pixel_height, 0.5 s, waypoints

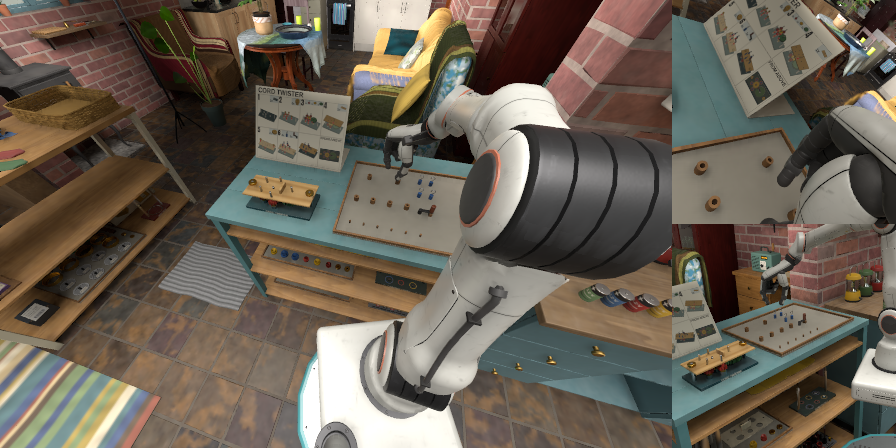R 196 483 626, -3 100 3, -39 -4 92, 25, tips 21 33 176, 22 96 178, 9 62 104, -14 57 93, -30 55 84. Base. Head -6 51. Camera 645, 0 78 62, 100 0 0

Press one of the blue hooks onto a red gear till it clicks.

R423169148501530498497t501502500i500503500m500500501r500500500l500500501 B500500500 E500500
